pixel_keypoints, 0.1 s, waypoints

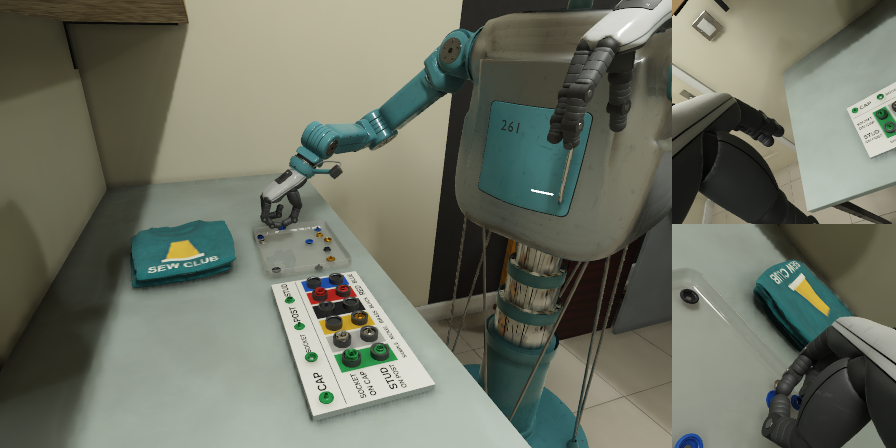R -129 10 940, -3 92 39, -90 14 -40, 0, tips 17 36 106, 19 51 108, 7 44 70. L 272 -103 431, 0 91 41, 83 -22 51, 96, tips 15 12 123, 21 -106 124, 4 -106 125. Base. Camera 429, 0 -91 -41

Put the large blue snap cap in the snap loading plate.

R452443425458521429448523428t500502499i500498499m500500499 L786163498 B500500500
